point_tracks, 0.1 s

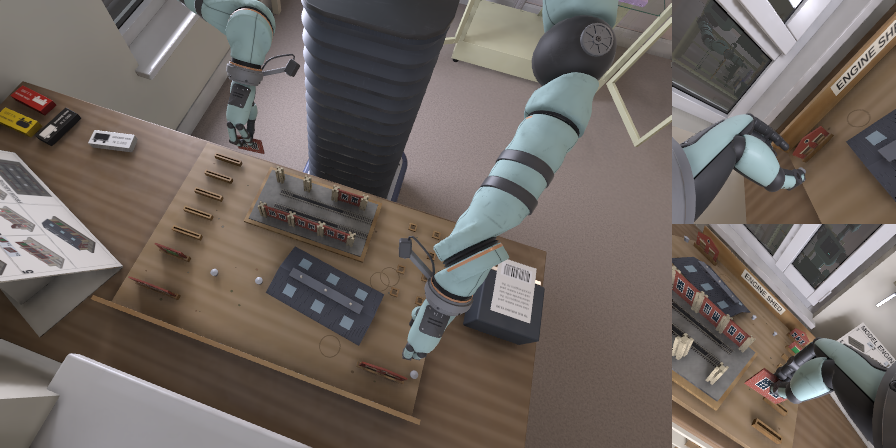R -180 -172 734, -4 48 88, -38 80 -46, 0, tips 12 32 104, 18 42 106, 4 45 105. L 122 186 590, -5 40 92, 33 -86 39, 20, tips 13 -17 104, 13 -62 106, 6 -36 62. Base. Camera 758, 4 -40 -92
0: (235.1, 91.7, 0.629)
1: (249.5, 135.3, 0.739)
2: (244.7, 142.1, 0.729)
3: (0.012, 0.032, 0.104)
4: (0.018, 0.042, 0.106)
5: (0.004, 0.045, 0.105)
10: (430.4, 326.5, 0.480)
11: (412.3, 324.5, 0.598)
12: (406.3, 348.5, 0.582)
13: (0.013, -0.017, 0.104)
14: (0.013, -0.062, 0.106)
15: (0.006, -0.036, 0.062)
base: (0.000, 0.000, 0.000)

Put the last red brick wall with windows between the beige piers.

0: (259.8, 100.0, 0.624)
1: (271.3, 143.0, 0.733)
2: (266.4, 149.9, 0.724)
3: (0.015, 0.045, 0.099)
4: (0.017, 0.033, 0.102)
5: (0.004, 0.041, 0.104)
10: (430.8, 326.9, 0.480)
11: (412.6, 324.6, 0.598)
12: (406.5, 349.0, 0.582)
13: (0.013, -0.016, 0.104)
15: (0.006, -0.037, 0.062)
